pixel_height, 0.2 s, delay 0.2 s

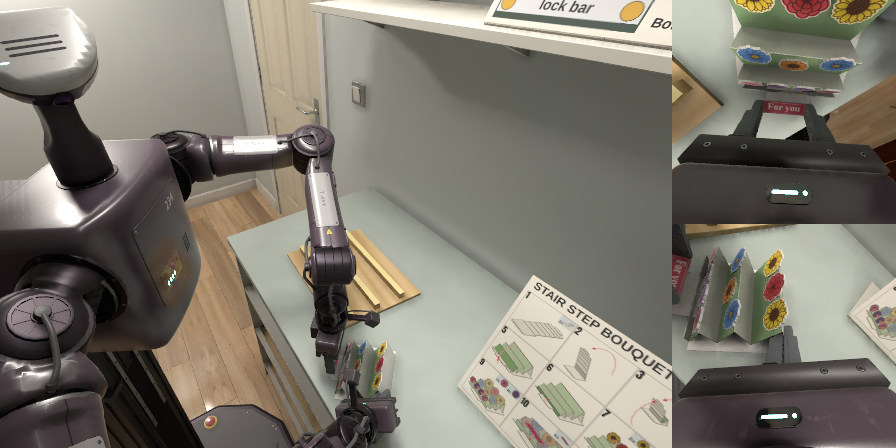R 75 762 418, 43 57 70, 89 -41 -21, 0. L -33 751 509, -1 100 0, -22 0 -98, 55. Base. Camera 787, -2 59 81, 100 4 0

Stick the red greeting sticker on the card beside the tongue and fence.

R383396024498500501499 L332358033500500499497 B500500500
